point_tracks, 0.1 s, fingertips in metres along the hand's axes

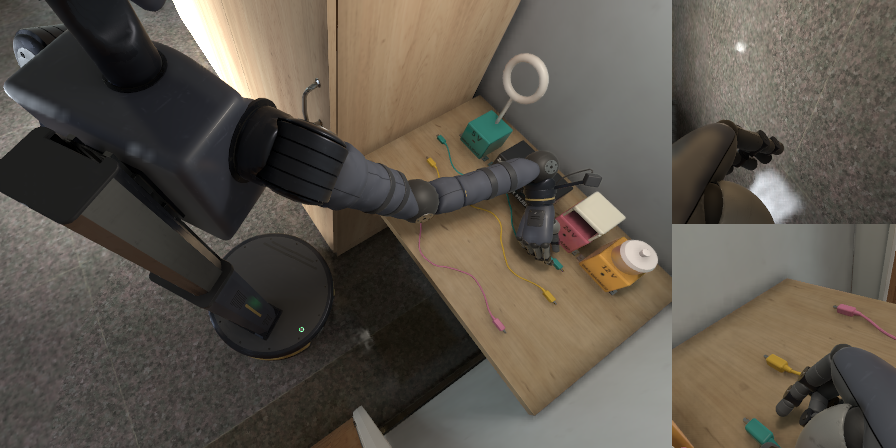R 532 75 814, 58 65 50, -56 76 -34, 13, tips 15 27 124, 15 66 126, 6 44 75, -10 40 66, -21 39 60. L -473 -83 1140, -37 78 50, 43 62 -65, 96, tips 15 12 123, 21 -106 124, 4 -106 125, -13 -107 122, -28 -104 102. Base. Camera 1648, 0 -40 -92
0: (538.7, 221.8, 0.754)
1: (554.2, 248.4, 0.819)
2: (549.6, 259.0, 0.808)
3 thumb: (0.015, 0.027, 0.124)
4 index: (0.015, 0.066, 0.126)
5 middle: (0.006, 0.044, 0.075)
6 ring: (-0.010, 0.040, 0.066)
7 little: (-0.021, 0.039, 0.060)
10: (203.4, 168.5, 1.080)
11: (200.2, 208.7, 1.102)
12: (194.8, 189.3, 1.178)
13 thumb: (0.015, 0.012, 0.123)
14 index: (0.021, -0.106, 0.124)
15 middle: (0.004, -0.106, 0.125)
16 ring: (-0.013, -0.107, 0.122)
17 little: (-0.028, -0.104, 0.102)
base: (0.000, 0.000, 0.000)

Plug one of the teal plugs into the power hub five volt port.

0: (538.7, 223.0, 0.756)
1: (554.1, 249.3, 0.821)
2: (549.5, 259.9, 0.810)
3 thumb: (0.015, 0.027, 0.125)
4 index: (0.015, 0.067, 0.126)
5 middle: (0.006, 0.044, 0.074)
10: (203.5, 168.5, 1.080)
11: (200.2, 208.7, 1.102)
12: (194.8, 189.3, 1.178)
